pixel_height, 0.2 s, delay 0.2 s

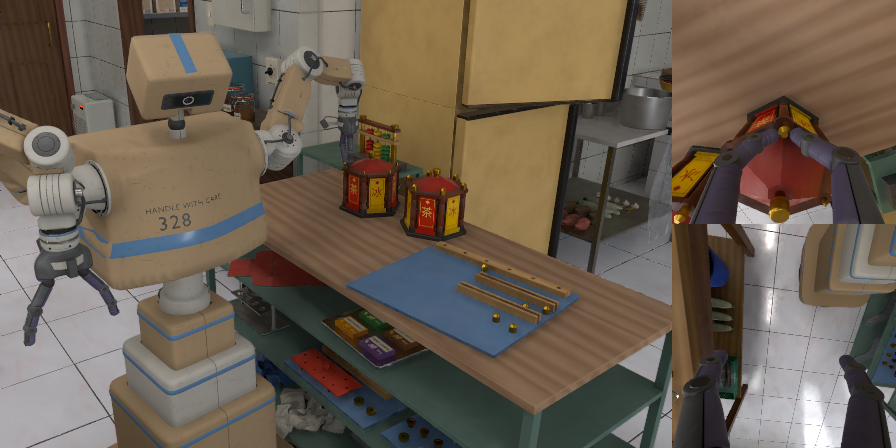R -448 601 995, 0 100 0, 74 0 68, 126, tips 0 -74 146, 0 74 147. L 41 624 2047, 0 100 0, -28 0 96, 12, tips 0 15 145, 0 -14 146. Base. Camera 790, 0 38 92, 100 -1 0

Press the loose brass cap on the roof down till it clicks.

R072321190 L346151195500500500510t500506500i500493500 B500500500
